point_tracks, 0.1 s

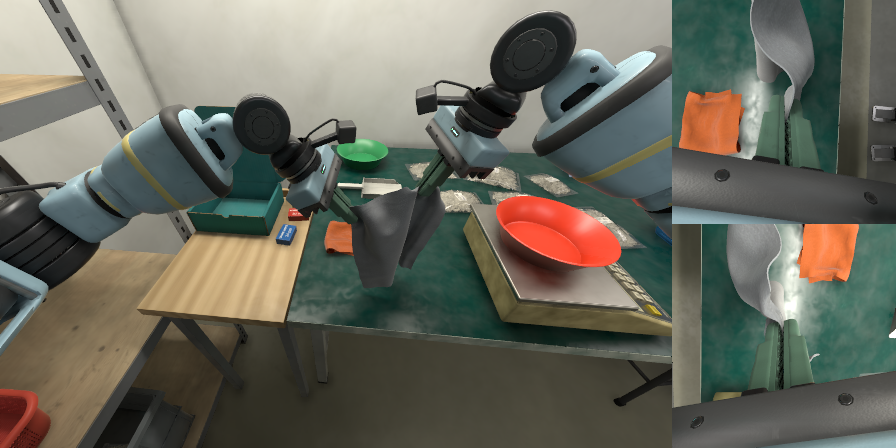R 155 -64 423, -28 59 76, -23 -81 54, 3. L 26 -16 441, 60 57 57, -20 79 -58, 2. Base. Head 5 42. Camera 517, 0 -74 -67
0: (473.8, 124.2, 0.332)
1: (427.4, 190.9, 0.417)
2: (421.8, 181.4, 0.429)
10: (304.9, 168.0, 0.373)
11: (348.3, 218.7, 0.435)
12: (350.3, 209.3, 0.448)
base: (0.000, 0.000, 0.000)
head: (0.086, 0.734)

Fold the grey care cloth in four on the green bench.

0: (468.7, 127.9, 0.335)
1: (423.2, 190.6, 0.425)
2: (419.5, 182.1, 0.435)
10: (301.0, 156.7, 0.364)
11: (339.5, 210.0, 0.437)
12: (341.5, 199.2, 0.451)
